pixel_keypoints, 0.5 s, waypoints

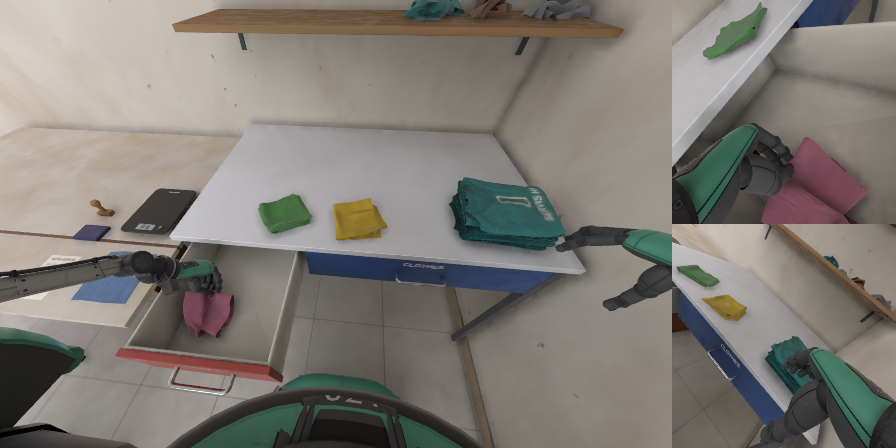R 432 84 383, -8 51 85, -23 -84 48, 88, tips 15 -5 125, 21 99 125, 4 98 125, -13 99 122, -28 99 105. L -365 199 656, 0 81 58, -55 48 -68, 0, tips 19 -45 122, 24 -59 126, 3 -56 126, -13 -50 122, -28 -52 109. Base. Head 6 46. Camera 1353, -1 -65 -76

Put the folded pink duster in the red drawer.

R848525500775618504728532497t500500500i500500500m500500500r500500500l500500500 L371548563380593558386587556t499478489i497519492m501510495r500500500l500500500 B500500500
